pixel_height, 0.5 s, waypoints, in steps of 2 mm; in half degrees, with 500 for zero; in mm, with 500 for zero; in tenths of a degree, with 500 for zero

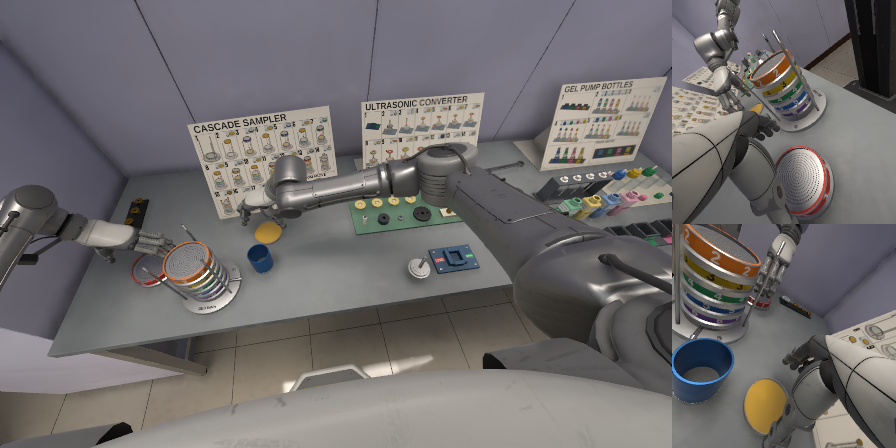R -220 620 451, -1 100 0, -98 -1 20, 103, tips 9 -9 134, 25 110 136, 7 110 136, -11 111 132. L -531 615 323, 0 100 0, -99 0 -15, 104, tips 7 26 126, 25 -129 125, 6 -129 125, -11 -129 121. Base. Camera 1484, 0 81 59, 100 0 0

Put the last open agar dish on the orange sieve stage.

R265228417501499500500t500501501i500500500m500500500r500500500 L144265420500501500499t501488506i500514508m500511508r500512508 B500500500
